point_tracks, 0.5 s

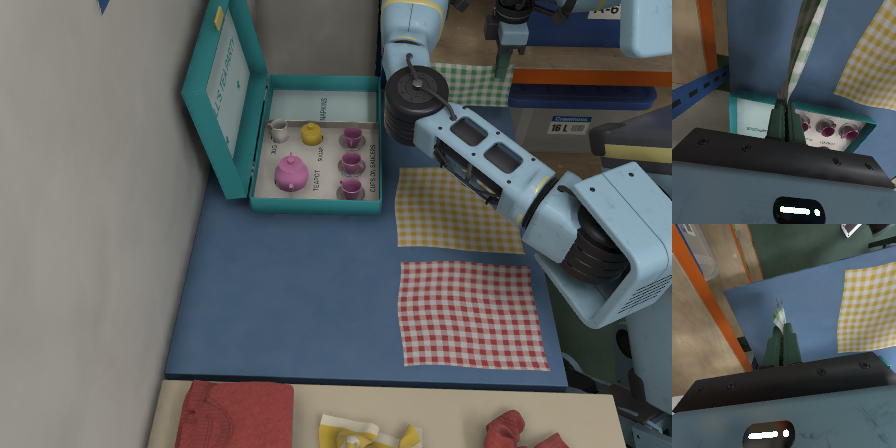R 326 -304 1336, 0 66 75, -3 75 -66, 2. L 148 -313 1345, -2 67 74, -4 74 -67, 2. Base. Camera 948, 0 -66 -75
0: (511.2, 15.0, 1.246)
1: (498.8, 65.9, 1.344)
2: (500.2, 72.5, 1.329)
10: (415.5, 11.1, 1.256)
11: (409.3, 68.9, 1.337)
12: (409.0, 62.4, 1.352)
base: (0.000, 0.000, 0.000)

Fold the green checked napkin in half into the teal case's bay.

0: (512.7, 7.8, 1.236)
1: (500.3, 59.9, 1.332)
2: (501.6, 66.0, 1.319)
10: (416.0, 4.2, 1.245)
11: (409.7, 62.6, 1.327)
12: (409.4, 56.5, 1.341)
